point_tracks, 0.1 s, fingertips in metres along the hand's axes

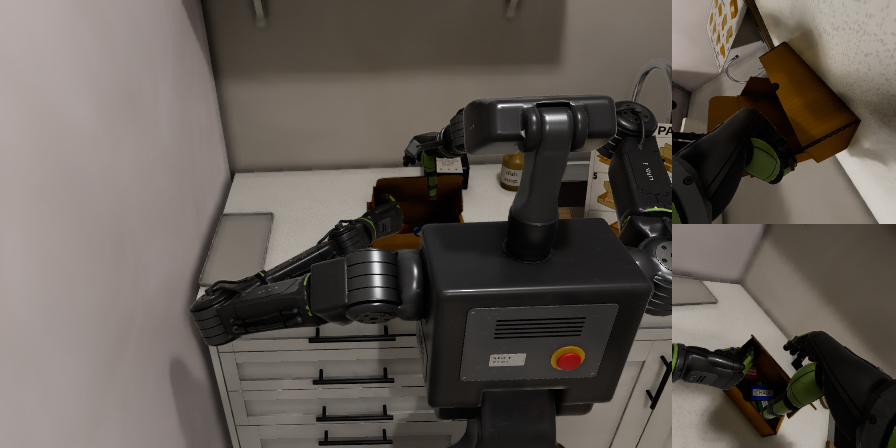R 183 -104 1206, -3 67 74, -37 -70 62, 95, tips 15 -8 124, 21 102 125, 4 102 126, -13 102 122, -27 99 105. L 106 -28 1330, -11 -38 92, -99 9 -8, 0, tips 16 -27 124, 20 -40 122, 4 -42 123, -12 -47 122, -28 -49 109. Base. Camera 1744, -4 -82 -56
0: (427.7, 131.4, 1.117)
1: (431.6, 192.5, 1.170)
2: (407.2, 158.7, 1.241)
3 thumb: (0.015, -0.008, 0.124)
4 index: (0.021, 0.102, 0.125)
5 middle: (0.004, 0.102, 0.126)
6 ring: (-0.013, 0.102, 0.122)
7 little: (-0.027, 0.099, 0.105)
10: (388.9, 230.9, 1.220)
11: (374.8, 211.6, 1.329)
12: (383.0, 210.9, 1.331)
13 thumb: (0.016, -0.027, 0.124)
14 index: (0.020, -0.040, 0.122)
15 middle: (0.004, -0.042, 0.123)
16 ring: (-0.012, -0.047, 0.122)
17 little: (-0.028, -0.049, 0.109)
base: (0.000, 0.000, 0.000)

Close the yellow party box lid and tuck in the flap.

0: (424.2, 133.5, 1.119)
1: (427.5, 194.7, 1.171)
2: (404.0, 160.9, 1.242)
3 thumb: (0.015, -0.008, 0.125)
6 ring: (-0.012, 0.102, 0.122)
7 little: (-0.028, 0.101, 0.104)
10: (388.8, 231.1, 1.221)
11: (374.8, 211.9, 1.330)
12: (383.0, 211.2, 1.332)
13 thumb: (0.021, -0.037, 0.121)
14 index: (0.019, -0.035, 0.118)
